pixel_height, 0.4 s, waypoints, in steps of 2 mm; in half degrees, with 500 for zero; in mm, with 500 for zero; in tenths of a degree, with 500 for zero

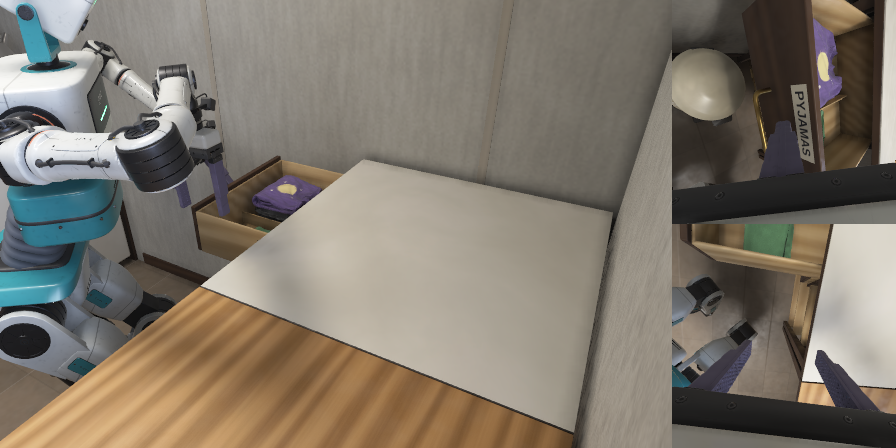R -284 506 936, 7 100 -4, 87 -8 -49, 100. L -326 679 1382, 61 71 -35, 62 -71 -35, 0. Base. Camera 1417, 0 51 86, 100 1 0

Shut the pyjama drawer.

R203204456 L232186367500500500501 B500500500
